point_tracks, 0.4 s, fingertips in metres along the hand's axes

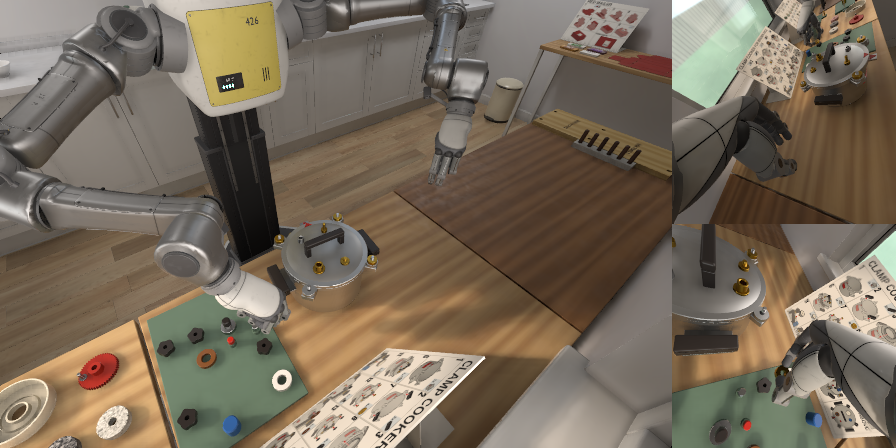R -148 188 618, -19 67 72, 97 26 1, 7, tips 17 34 123, 18 67 124, 7 48 70, -11 46 63. L 258 -128 799, -2 71 71, 30 -67 68, 32, tips 15 -27 135, 26 -74 136, 7 -75 136, -11 -43 71. Base. Camera 703, 2 -71 -71
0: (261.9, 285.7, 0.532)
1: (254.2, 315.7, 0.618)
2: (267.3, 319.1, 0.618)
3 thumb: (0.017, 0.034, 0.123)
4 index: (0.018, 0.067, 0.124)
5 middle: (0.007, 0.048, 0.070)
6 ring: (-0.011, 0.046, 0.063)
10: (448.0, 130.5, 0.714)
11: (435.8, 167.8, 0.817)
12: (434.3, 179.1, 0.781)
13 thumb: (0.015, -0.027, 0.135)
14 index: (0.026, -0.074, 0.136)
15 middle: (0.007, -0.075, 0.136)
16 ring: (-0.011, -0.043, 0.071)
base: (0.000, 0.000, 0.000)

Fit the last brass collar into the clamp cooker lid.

0: (305.5, 250.8, 0.539)
1: (294.0, 281.3, 0.631)
2: (302.4, 286.2, 0.628)
3 thumb: (0.019, 0.053, 0.116)
4 index: (0.021, 0.051, 0.117)
5 middle: (0.007, 0.049, 0.068)
6 ring: (-0.011, 0.046, 0.061)
10: (448.2, 130.7, 0.715)
11: (436.0, 167.9, 0.817)
12: (434.5, 179.1, 0.782)
13 thumb: (0.014, -0.027, 0.134)
15 middle: (0.007, -0.075, 0.135)
